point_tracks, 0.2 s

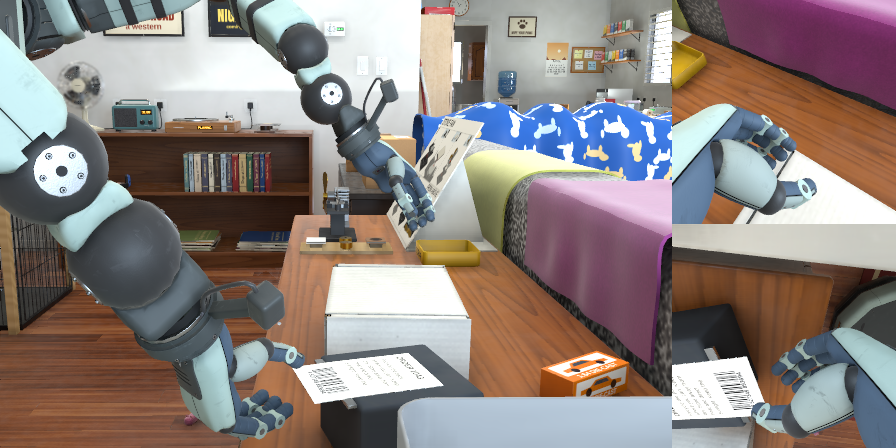R -43 135 567, 64 12 76, -29 95 9, 30, tips 13 18 104, 18 60 105, 3 61 105, -11 61 102. L 113 -15 916, 36 82 -45, -56 -20 -81, 29, tips 13 -18 104, 18 -60 105, 4 -60 105, -11 -61 102. Base. Camera 1018, 0 -98 -19
0: (166.4, 394.0, 0.476)
1: (292.8, 356.2, 0.565)
2: (275.8, 411.1, 0.570)
3: (0.013, 0.018, 0.104)
4: (0.018, 0.060, 0.105)
5: (0.003, 0.061, 0.105)
6: (-0.011, 0.061, 0.102)
10: (383.5, 144.4, 0.970)
11: (409.5, 207.7, 0.896)
12: (426.1, 215.6, 0.936)
13: (0.013, -0.018, 0.104)
14: (0.018, -0.060, 0.105)
15: (0.004, -0.060, 0.105)
16: (-0.011, -0.061, 0.102)
base: (0.000, 0.000, 0.000)

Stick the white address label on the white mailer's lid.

0: (186.4, 392.9, 0.481)
1: (308.7, 355.4, 0.570)
2: (291.8, 410.1, 0.574)
3: (0.013, 0.018, 0.105)
5: (0.003, 0.062, 0.106)
6: (-0.011, 0.062, 0.102)
10: (383.2, 144.2, 0.970)
11: (409.3, 207.6, 0.896)
12: (425.9, 215.4, 0.936)
14: (0.018, -0.061, 0.105)
